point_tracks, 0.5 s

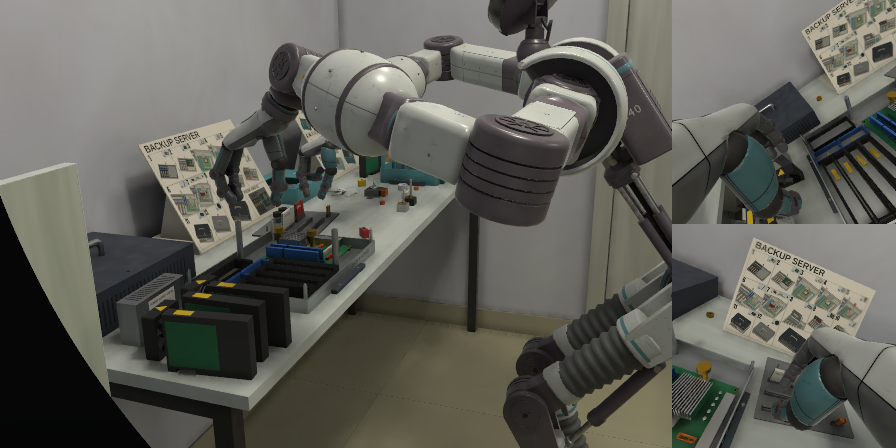R -54 -84 1743, -10 99 14, -88 -15 44, 9, tips 22 37 153, 24 79 155, 9 54 93. L -149 -54 1266, 3 96 29, 92 9 -39, 63, tips 22 -17 153, 30 -99 154, 6 -100 154. Base. Camera 1325, -4 -96 -29
0: (318.0, 142.3, 1.726)
1: (318.5, 190.6, 1.736)
2: (308.6, 189.2, 1.749)
3: (0.022, 0.037, 0.153)
4: (0.024, 0.079, 0.155)
5: (0.009, 0.054, 0.093)
10: (249.7, 128.3, 1.231)
11: (273.9, 195.0, 1.251)
12: (234.7, 191.7, 1.282)
13: (0.022, -0.017, 0.153)
14: (0.030, -0.099, 0.154)
15: (0.006, -0.100, 0.154)
base: (0.000, 0.000, 0.000)

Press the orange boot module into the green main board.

0: (329.1, 137.0, 1.854)
1: (327.5, 181.9, 1.852)
2: (318.2, 180.7, 1.865)
3: (0.022, 0.038, 0.153)
10: (249.6, 128.4, 1.231)
11: (273.8, 195.1, 1.250)
12: (234.6, 191.9, 1.282)
13: (0.021, -0.017, 0.153)
14: (0.031, -0.099, 0.154)
